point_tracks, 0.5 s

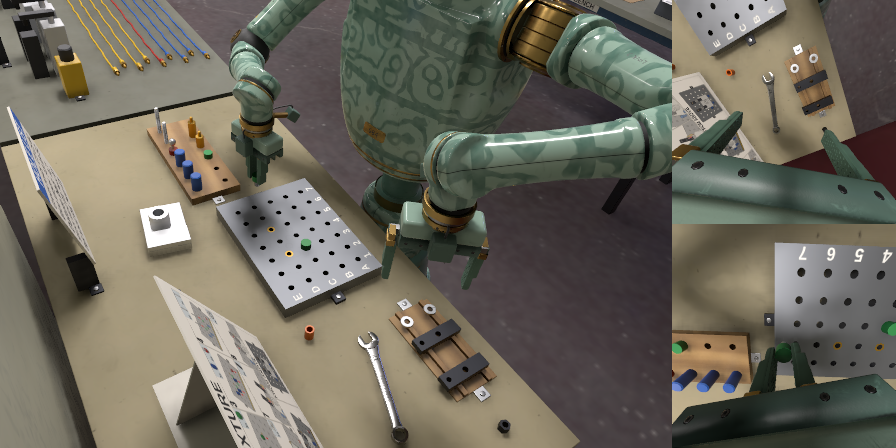R -174 -108 1128, -11 71 70, 74 53 -42, 20. L 136 76 771, -9 71 69, 99 13 -1, 110. Base. Camera 1681, 10 -71 -69
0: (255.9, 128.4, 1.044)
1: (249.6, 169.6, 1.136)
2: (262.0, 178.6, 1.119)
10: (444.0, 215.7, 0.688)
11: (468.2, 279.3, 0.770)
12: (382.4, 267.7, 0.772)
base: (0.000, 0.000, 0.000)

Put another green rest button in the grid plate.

0: (288.3, 160.5, 1.012)
1: (280.5, 201.8, 1.102)
2: (290.5, 209.0, 1.089)
10: (444.2, 215.9, 0.687)
11: (468.3, 279.4, 0.770)
12: (382.5, 267.8, 0.772)
